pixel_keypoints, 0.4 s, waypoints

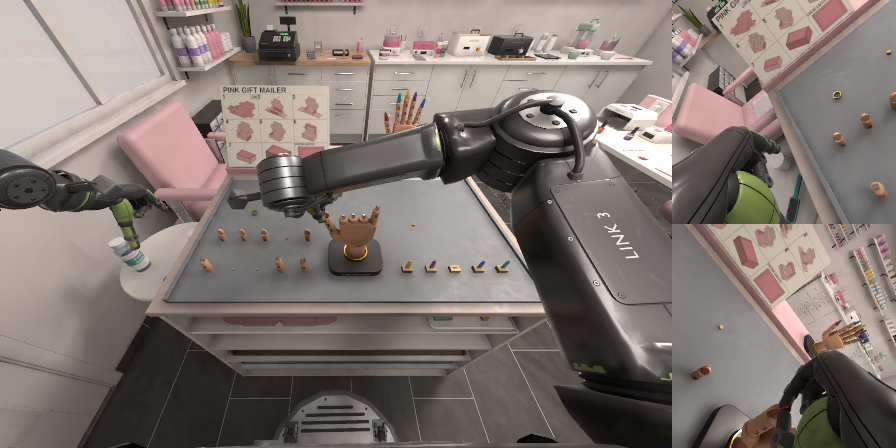R -25 -25 518, 29 57 77, 2 -81 59, 0, tips 17 37 106, 19 51 107, 6 45 63, -10 43 56, -22 41 51. L -425 2 512, 0 70 71, 0 71 -70, 71, tips 15 12 123, 16 -106 124, 6 -43 76, -10 -41 66, -21 -39 59. Base. Head -1 46. Camera 542, 0 -70 -72

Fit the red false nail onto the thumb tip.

R468424496t500499500i500501500m500500500r500500500l500500500 L286443518312524528330490503t499487501i499513501m500500499r500500500l500500499 B500500500 E499500
